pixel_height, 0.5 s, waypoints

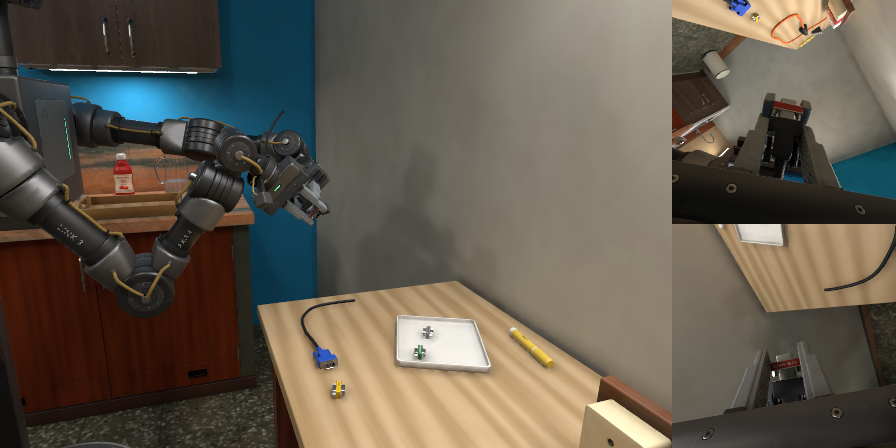R -45 214 918, 69 65 34, -69 72 4, 30. L -59 199 948, 12 16 -98, 69 -72 -3, 33. Camera 440, 0 25 97, 100 0 0

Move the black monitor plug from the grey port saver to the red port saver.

R312210229501499500470 L310205234501499500467
